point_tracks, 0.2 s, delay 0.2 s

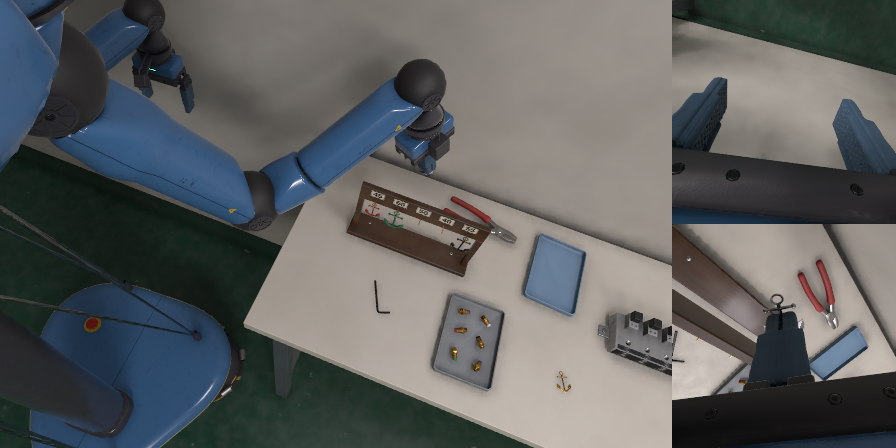R 173 -114 896, 22 41 89, 76 -64 11, 1. L -389 -290 1095, -10 51 85, -95 -31 7, 94. Base. Camera 898, 10 -51 -85
0: (422.8, 125.7, 0.789)
1: (421.8, 166.4, 0.895)
2: (430.1, 159.4, 0.897)
10: (155.8, 56.2, 0.992)
11: (145.0, 91.2, 1.099)
12: (190.3, 105.2, 1.090)
base: (0.000, 0.000, 0.000)

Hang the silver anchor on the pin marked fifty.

0: (420.8, 158.5, 0.730)
1: (421.1, 181.3, 0.845)
2: (431.3, 176.1, 0.842)
10: (155.8, 56.2, 0.992)
11: (145.0, 91.2, 1.099)
12: (190.2, 105.2, 1.090)
